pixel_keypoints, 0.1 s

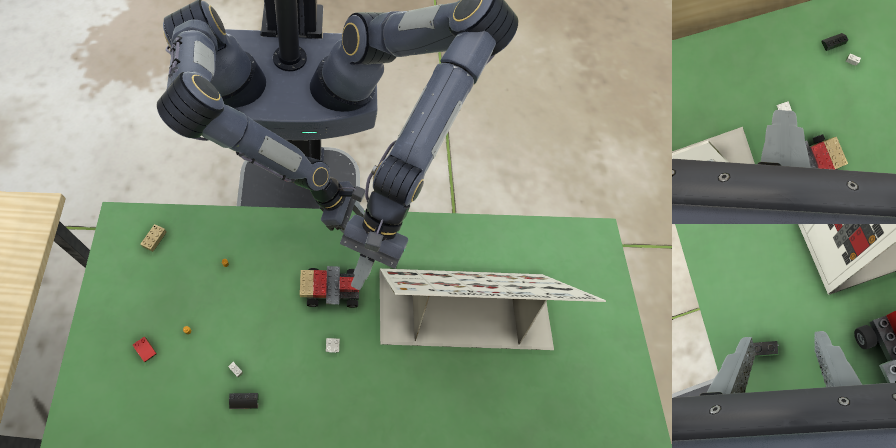R 59 8 1263, 52 54 66, -29 84 -45, 56. L 43 110 971, -28 82 49, -90 -41 16, 0. Base. Camera 1214, 3 -44 -90

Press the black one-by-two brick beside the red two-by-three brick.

R503457515528477518520515521 L541508500 B500500500
